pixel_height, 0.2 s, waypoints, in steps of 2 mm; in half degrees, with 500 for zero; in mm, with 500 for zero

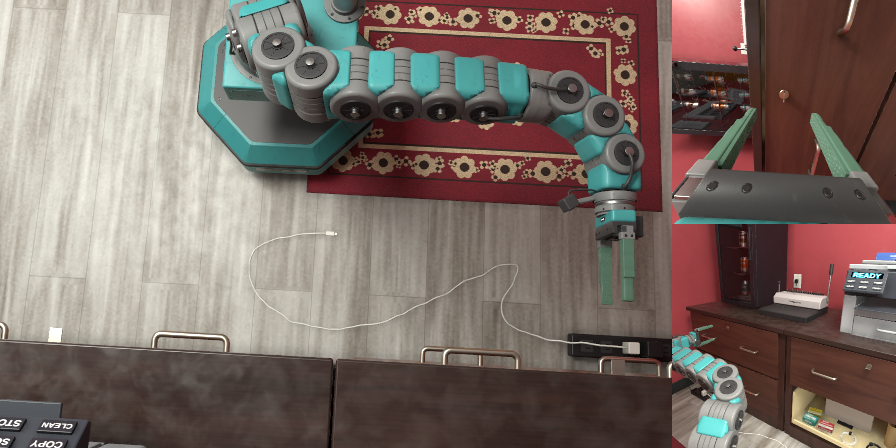R 461 1105 72, -5 0 -100, 3 100 0, 80. Camera 1780, 0 99 17, 100 0 0

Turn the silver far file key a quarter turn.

R616289338501500500500
